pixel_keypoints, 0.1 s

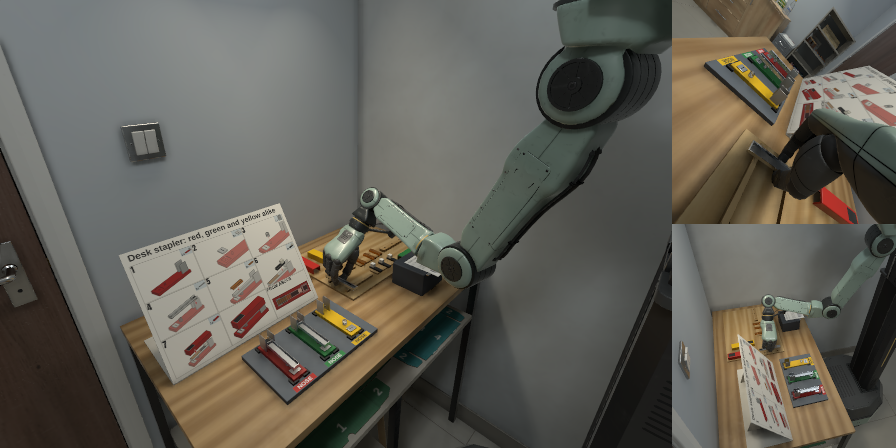R 11 170 1033, -11 86 50, -74 26 -62, 3, tips 19 39 148, 22 70 150, 8 53 81, -13 49 72. Base. Camera 1383, -2 -91 -41

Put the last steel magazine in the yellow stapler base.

R507527493504574491501576496t501512497i502489496m500500497r500501498 B500500500
